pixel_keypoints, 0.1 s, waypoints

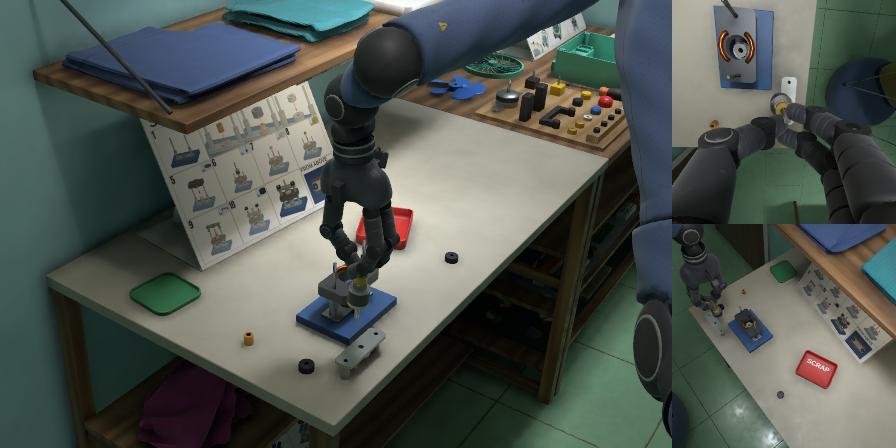R 34 57 1335, 4 86 50, 81 26 -52, 0, tips 0 -7 175, 15 11 179, -15 3 175. Base. Camera 904, 3 -86 -50

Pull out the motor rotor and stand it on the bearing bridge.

R519487496517587496527593496t500519490i500478490m500491495 B500500500
